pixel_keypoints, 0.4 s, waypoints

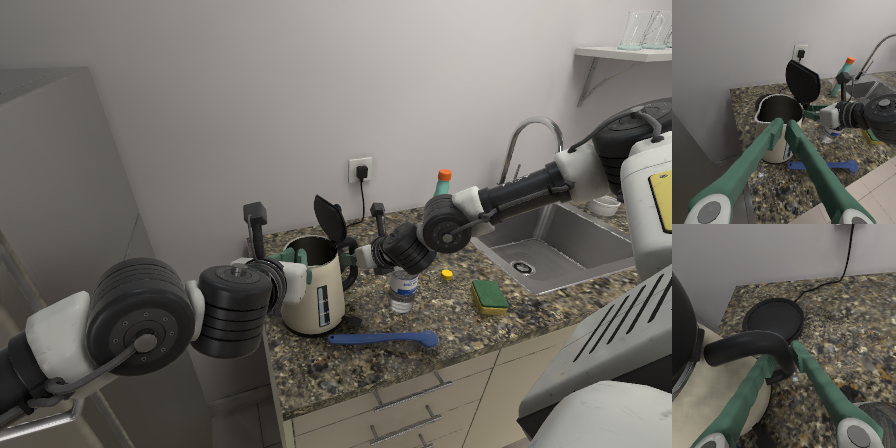R 43 84 847, -37 16 91, 88 -24 40, 21. L -73 61 592, 14 -11 98, 99 9 -13, 4. Camera 634, 0 -85 -52

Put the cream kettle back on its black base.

R540543495513551500520547491 L436578501465552500450549501
